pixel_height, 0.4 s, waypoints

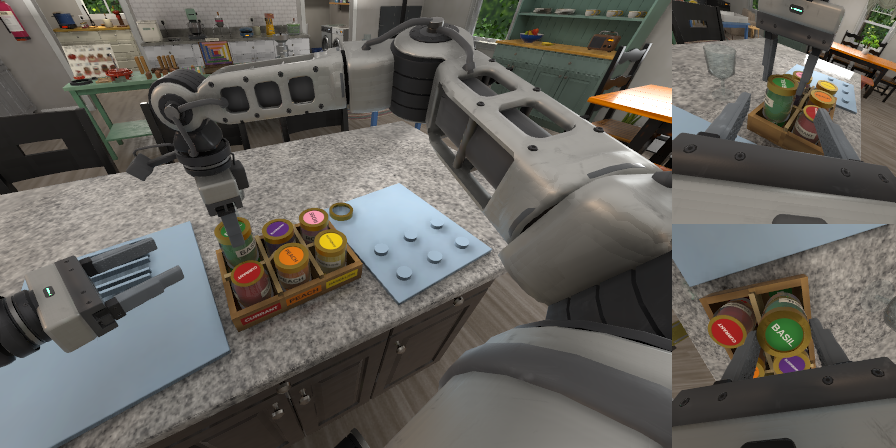R -183 304 333, 0 100 0, -50 0 87, 59. L -258 287 243, 63 14 76, 77 0 -64, 77. Base. Head -35 42. Camera 426, 0 66 75, 100 0 0

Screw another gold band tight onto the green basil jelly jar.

R222203175500470500486 L158260139 B500500500
